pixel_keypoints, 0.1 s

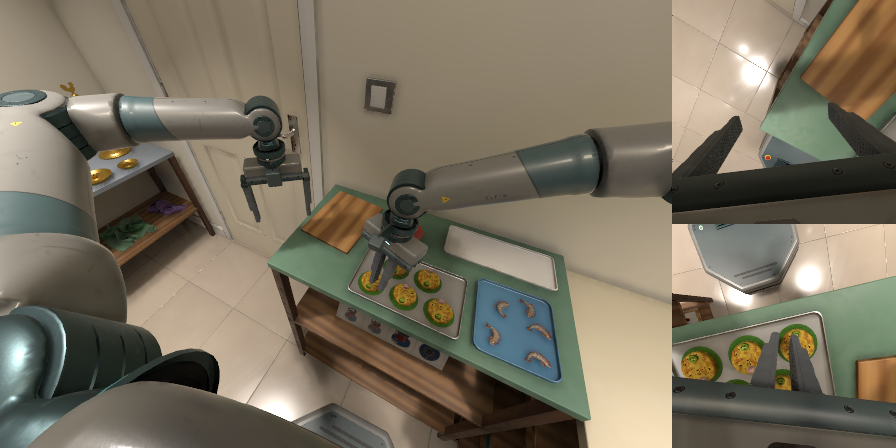R 104 142 592, -10 75 65, -66 -54 53, 16. L -146 -30 668, 0 70 71, 98 -14 13, 128. Base. Camera 578, 0 -70 -71

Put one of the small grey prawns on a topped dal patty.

R591554444583612451567594459 L439428500473477500420488500 B500500500
